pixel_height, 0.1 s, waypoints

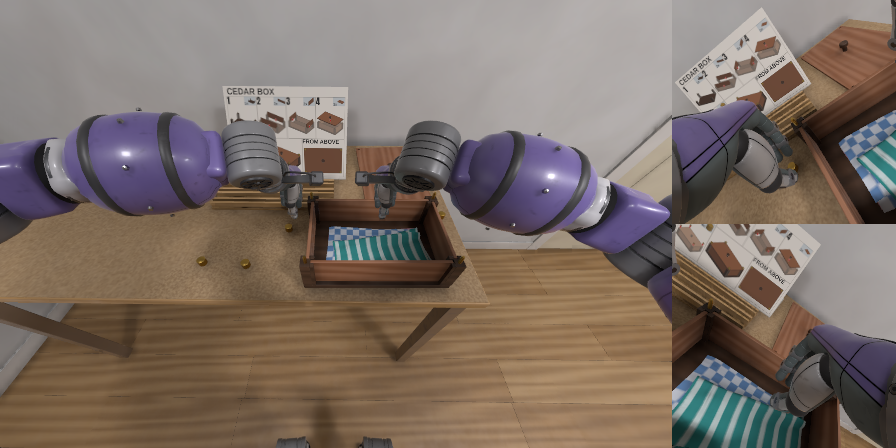R 103 358 362, 0 100 0, 1 0 100, 18, tips 15 30 125, 21 63 126, 4 63 125, -12 64 122. L -93 358 363, 0 100 0, 0 0 -100, 18, tips 15 -30 124, 21 -63 125, 4 -63 126, -13 -64 121. Base. Head 0 49. Camera 523, 0 75 66, 100 0 0

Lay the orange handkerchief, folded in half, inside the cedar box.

R380207165499500500500t500500499m500500499 L294207164499500500501t500500501i500500500m500500500 B501511500 E501500
